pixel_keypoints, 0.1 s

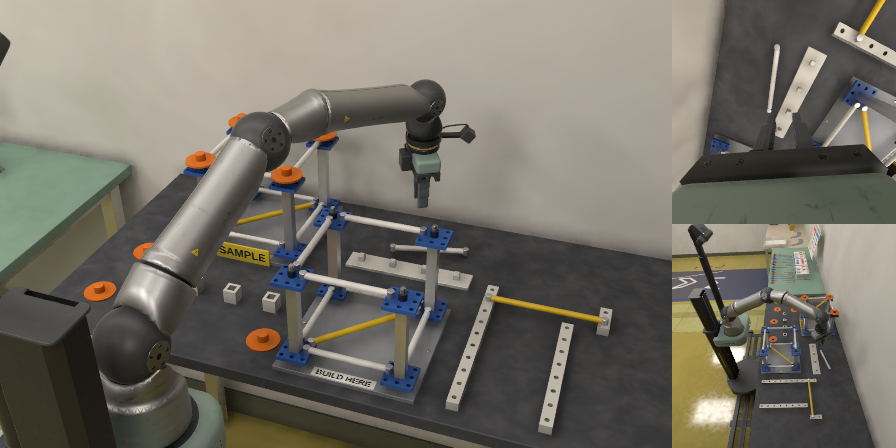R 173 -55 1665, 3 79 61, 14 60 -79, 24. Base. Camera 1032, -2 -84 -54

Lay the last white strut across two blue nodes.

R592406524590466524592486524 B500500500
